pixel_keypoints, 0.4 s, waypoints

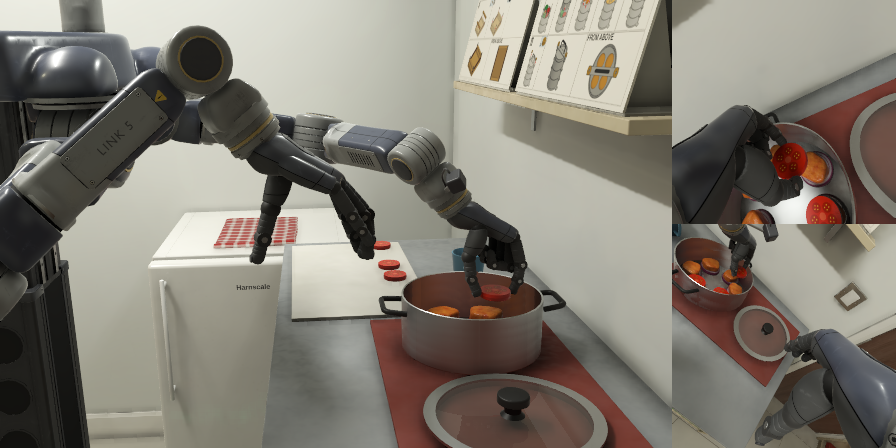R -29 28 769, 2 97 25, 98 -8 20, 96, tips 15 -12 123, 21 106 124, 4 106 125, -13 107 122, -28 104 102. L 247 97 1055, 5 100 8, -99 6 -14, 28, tips 15 -17 124, 15 -75 125, 6 -44 68, -10 -41 61, -21 -40 55. Base. Camera 490, -2 -97 -25

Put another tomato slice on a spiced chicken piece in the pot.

R470378500t500500500 L660533504653648505672646503t500496500i500504499m500500500r500500500l500500500 B500500500
